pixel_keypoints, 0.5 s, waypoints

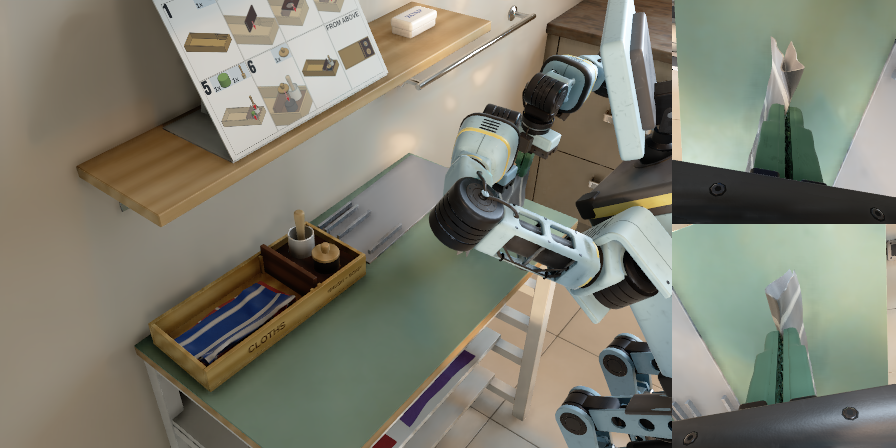R 432 -126 1607, -7 73 68, 73 50 -47, 2. L 312 -46 1510, -6 73 68, -74 -49 46, 2. Base. Camera 1052, -4 -79 -61

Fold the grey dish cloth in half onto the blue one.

R697354498678413499689421497 L653402498635462499645471497 B500500500
